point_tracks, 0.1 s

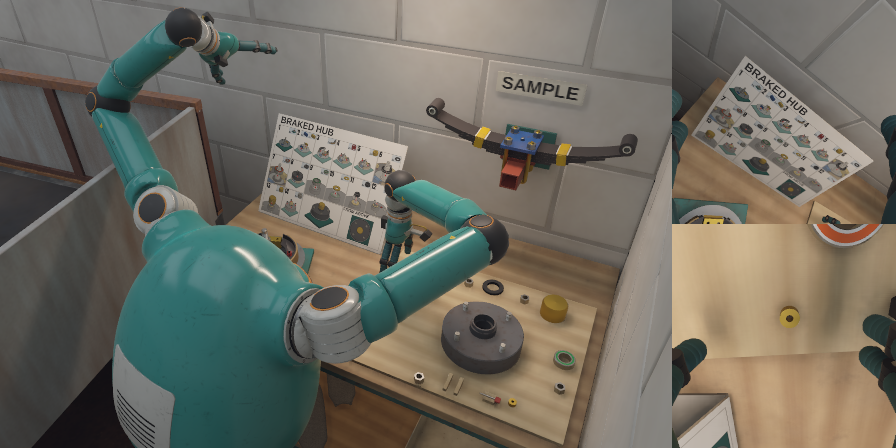R 158 99 1436, 4 80 60, -49 54 -68, 103, tips 0 -61 145, 12 59 147, -12 59 147. L -216 -381 1340, 37 4 93, 88 -33 -33, 126, tips 0 75 145, 12 -74 147, -12 -74 147. Base. Camera 1010, -4 -79 -61
0: (398.3, 224.4, 1.364)
1: (406.9, 248.0, 1.478)
2: (387.0, 276.8, 1.394)
3: (0.000, -0.061, 0.145)
4: (0.012, 0.059, 0.147)
5: (-0.012, 0.059, 0.147)
10: (215.2, 45.5, 1.229)
11: (269.8, 49.0, 1.316)
12: (218.7, 75.2, 1.364)
13: (0.000, 0.075, 0.145)
14: (0.012, -0.074, 0.147)
15: (-0.012, -0.074, 0.147)
base: (0.000, 0.000, 0.000)

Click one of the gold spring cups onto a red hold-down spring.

0: (398.7, 225.7, 1.364)
1: (406.1, 250.9, 1.474)
2: (388.6, 276.1, 1.400)
3: (0.000, -0.055, 0.145)
4: (0.012, 0.047, 0.147)
5: (-0.012, 0.048, 0.147)
